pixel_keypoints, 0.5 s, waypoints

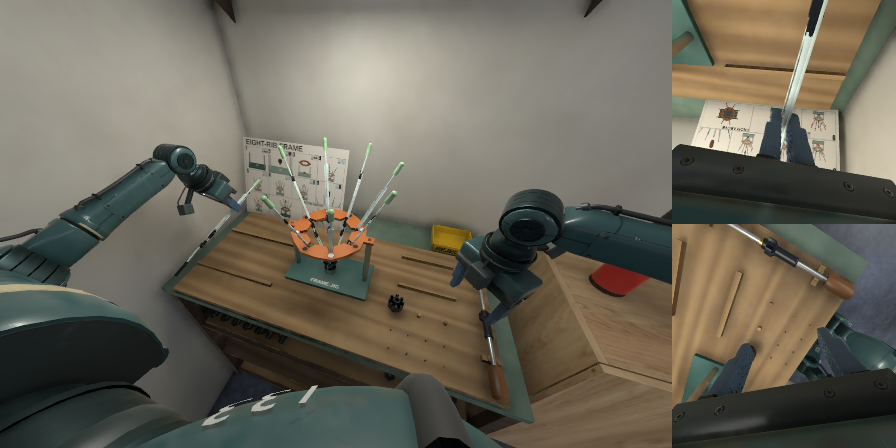R 270 147 441, 3 75 66, 37 60 -71, 78. L -302 -52 670, 23 42 88, -87 -31 38, 8. Base. Head 19 40. Camera 1343, 0 -77 -64

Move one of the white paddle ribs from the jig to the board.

R635516583590540581599608554 L369471614387507578391509587 B500500500 E500500
